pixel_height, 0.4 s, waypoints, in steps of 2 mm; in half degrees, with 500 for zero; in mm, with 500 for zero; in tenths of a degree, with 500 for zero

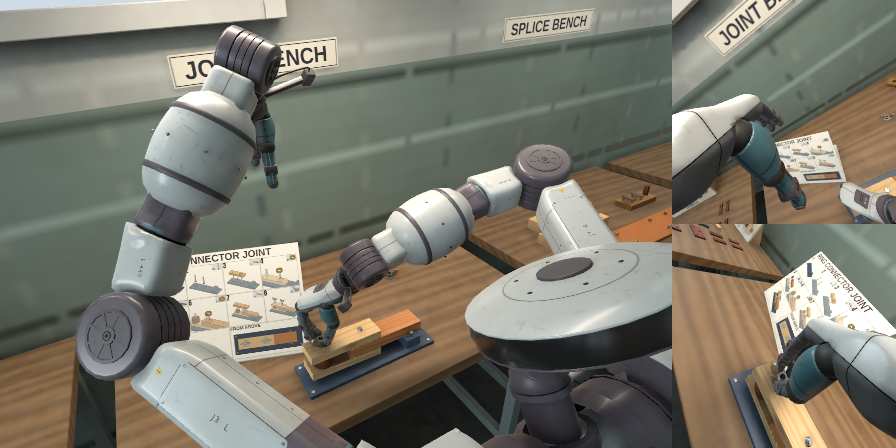R -87 712 752, 0 100 -1, -90 0 44, 11, tips 21 38 153, 34 69 155, 9 70 153. L -174 295 802, 0 100 0, 45 0 -89, 119, tips 21 14 152, 30 -130 154, 6 -130 154. Base. Camera 1702, -3 48 88, 100 7 0

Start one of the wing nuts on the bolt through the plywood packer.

R319335495500500500489t501510497i498491497m500500501 L260168703 B500500500
